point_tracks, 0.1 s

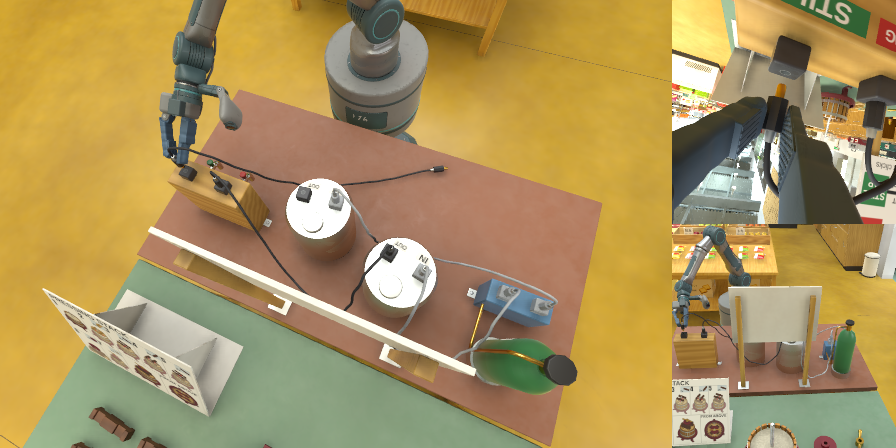R -386 -162 843, -20 96 18, 95 24 -19, 18. Base. Camera 980, -9 -33 -94
0: (185.4, 108.3, 0.821)
1: (173.1, 156.3, 0.846)
2: (186.2, 159.3, 0.839)
base: (0.000, 0.000, 0.000)

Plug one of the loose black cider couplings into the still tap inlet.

0: (186.4, 111.7, 0.828)
1: (177.2, 159.9, 0.852)
2: (184.1, 161.5, 0.848)
